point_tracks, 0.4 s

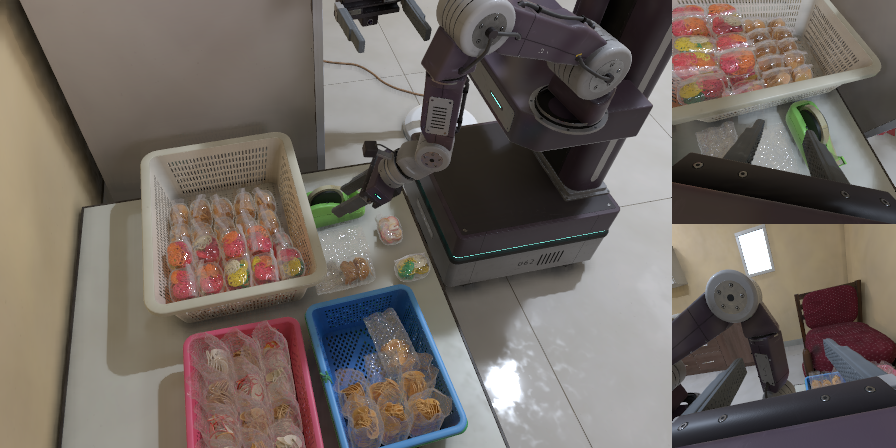R 97 -320 932, 32 78 -54, -95 24 -21, 110. L 16 -52 1174, -63 33 70, 29 -74 61, 56. Camera 1025, 0 -63 -77
0: (367.2, -2.6, 0.997)
1: (426.4, 29.7, 0.946)
2: (356.2, 42.5, 0.918)
10: (380.7, 177.3, 1.090)
11: (347.4, 186.7, 1.198)
12: (337.5, 211.9, 1.151)

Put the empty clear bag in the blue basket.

0: (367.1, -2.4, 0.997)
1: (426.5, 29.8, 0.946)
2: (356.3, 42.6, 0.918)
10: (374.1, 187.8, 1.119)
11: (341.7, 196.8, 1.225)
12: (332.6, 220.8, 1.180)
